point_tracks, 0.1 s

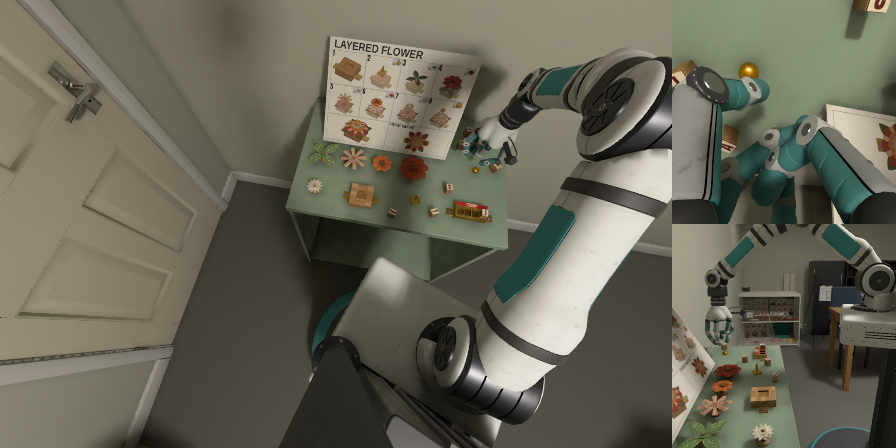R 432 -216 841, -10 33 94, -64 -74 20, 30, tips 0 -32 147, -20 7 93, 11 15 146, -11 15 147, 13 4 122. Base. Camera 781, 0 -36 -93
0: (500.3, 127.6, 0.729)
1: (480.3, 158.9, 0.836)
2: (468.3, 147.7, 0.846)
3: (0.000, -0.032, 0.147)
4: (-0.020, 0.007, 0.093)
5: (0.011, 0.015, 0.146)
6: (-0.011, 0.015, 0.147)
7: (0.013, 0.004, 0.122)
base: (0.000, 0.000, 0.000)

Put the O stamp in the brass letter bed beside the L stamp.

0: (497.6, 116.3, 0.745)
1: (478.0, 146.8, 0.855)
2: (463.9, 139.2, 0.857)
4: (-0.020, 0.007, 0.094)
7: (0.014, 0.005, 0.120)
